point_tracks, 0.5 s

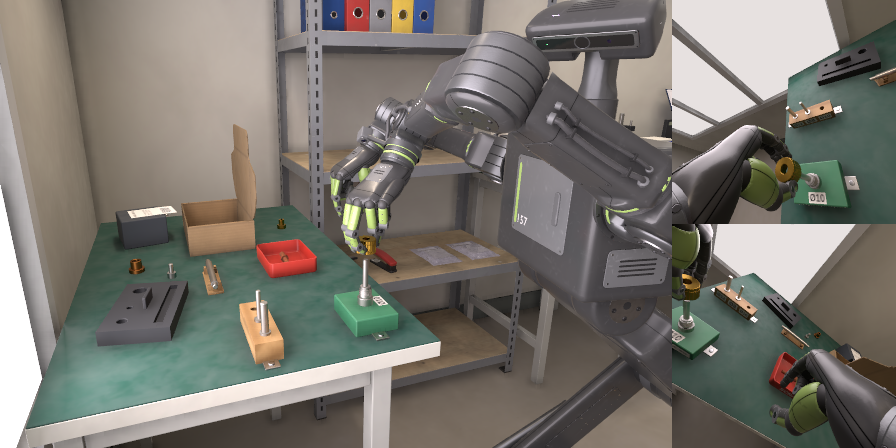R 32 -31 1035, 1 96 29, -94 11 -32, 15, tips 15 26 124, 15 69 125, 6 43 74, -10 40 66, -22 39 59. L 53 32 814, 1 96 29, 71 -21 67, 25, tips 15 -27 124, 24 -68 125, 7 -67 125, -11 -43 56, -22 -42 51. Base. Camera 417, 0 -96 -29
0: (349.8, 153.8, 1.000)
1: (357.4, 208.0, 1.040)
2: (342.2, 209.6, 1.029)
3: (0.015, 0.026, 0.124)
4: (0.015, 0.069, 0.125)
5: (0.006, 0.043, 0.074)
6: (-0.010, 0.040, 0.066)
7: (-0.022, 0.039, 0.059)
10: (367.1, 172.3, 0.780)
11: (374.8, 238.5, 0.830)
12: (357.2, 244.6, 0.799)
13: (0.015, -0.027, 0.124)
14: (0.024, -0.068, 0.125)
15: (0.007, -0.067, 0.125)
16: (-0.011, -0.043, 0.056)
17: (-0.022, -0.042, 0.051)
base: (0.000, 0.000, 0.000)

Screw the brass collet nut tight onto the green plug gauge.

0: (349.8, 153.8, 1.000)
1: (357.3, 208.0, 1.040)
2: (342.3, 209.6, 1.029)
3: (0.015, 0.025, 0.124)
5: (0.006, 0.044, 0.073)
10: (367.7, 181.5, 0.783)
11: (372.0, 247.8, 0.829)
12: (360.3, 252.1, 0.808)
13: (0.019, -0.055, 0.114)
14: (0.022, -0.052, 0.120)
15: (0.006, -0.055, 0.121)
16: (-0.010, -0.043, 0.056)
17: (-0.021, -0.042, 0.051)
